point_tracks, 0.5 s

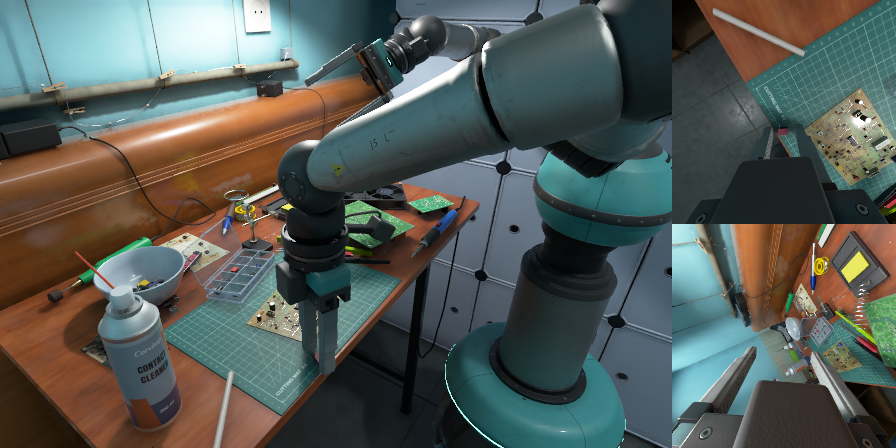R -15 -205 692, -78 59 -19, 55 80 24, 80. L -22 156 497, 0 88 47, -53 -40 75, 32. Camera 390, 0 -88 -47
0: (380.2, 66.3, 0.715)
1: (309.9, 76.5, 0.680)
2: (342.3, 127.8, 0.704)
10: (314.9, 269.3, 0.441)
11: (306.7, 337.7, 0.517)
12: (328.1, 364.9, 0.478)

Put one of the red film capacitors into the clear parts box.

0: (380.0, 66.4, 0.715)
1: (309.8, 76.6, 0.680)
2: (342.1, 127.9, 0.704)
10: (314.9, 270.0, 0.441)
11: (313.0, 346.2, 0.505)
12: (321.3, 356.7, 0.490)
